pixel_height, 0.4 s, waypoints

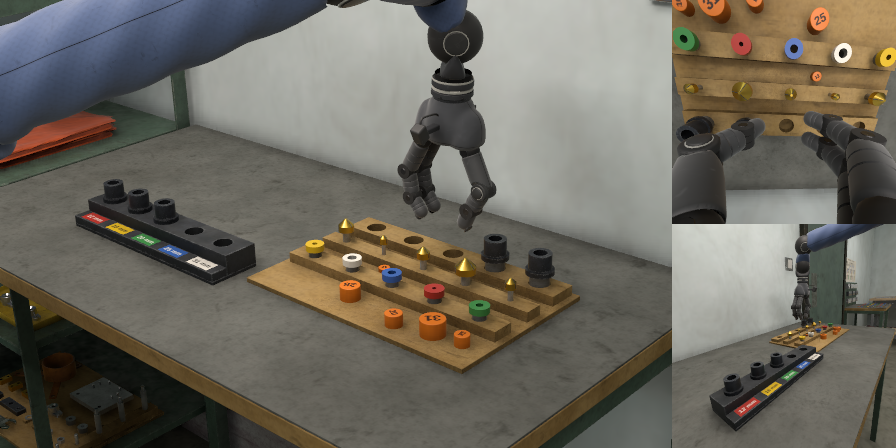R 135 640 1532, -5 100 5, -71 -7 70, 49, tips 0 -36 176, 15 35 178, -15 35 178. Camera 751, -2 39 92, 100 4 0

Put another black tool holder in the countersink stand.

R496216107499500498501t500500500i500500500m500501500
